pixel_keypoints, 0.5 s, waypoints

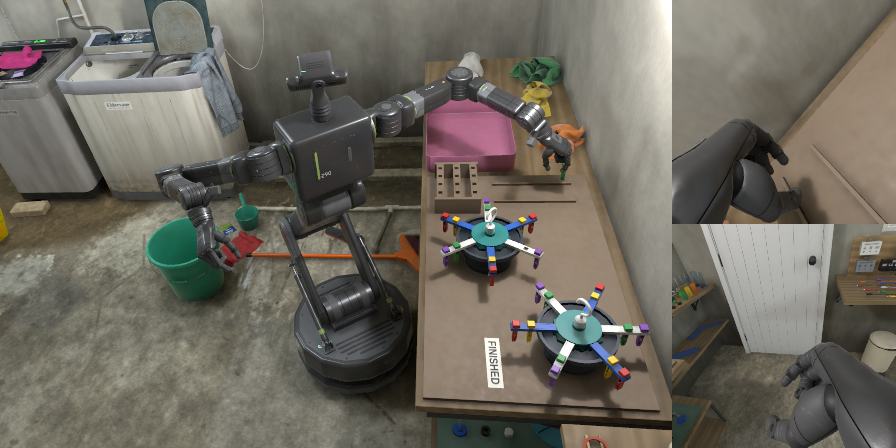R -288 106 1569, 71 63 32, -27 66 -70, 23, tips 14 20 124, 15 74 125, 7 43 74, -10 41 66, -21 40 60. L 754 -192 1917, 14 69 71, -93 -15 33, 17, tips 15 -24 124, 15 -70 126, 6 -43 74, -10 -40 66, -21 -39 60. Base. Camera 1352, -12 -74 -66

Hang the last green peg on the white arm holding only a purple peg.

R364515500401545502394564498t500500500i500500500m500500500r500500500l500500500 L733354545724398537732397542t500500500i500501500m500500500r500500500l500500500 B500500500
